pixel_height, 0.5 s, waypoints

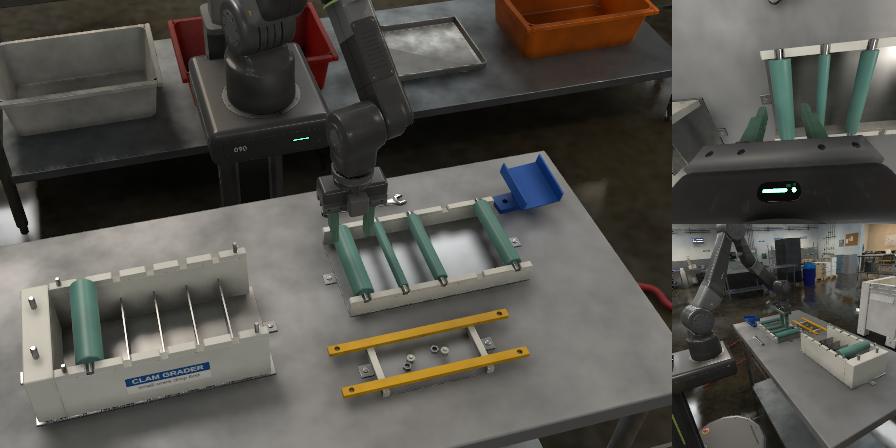R 44 1065 1061, 1 100 1, 96 -1 27, 48. Base. Camera 1167, 1 70 71, 100 -2 0

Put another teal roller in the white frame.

R349253043500500501500 B500500500
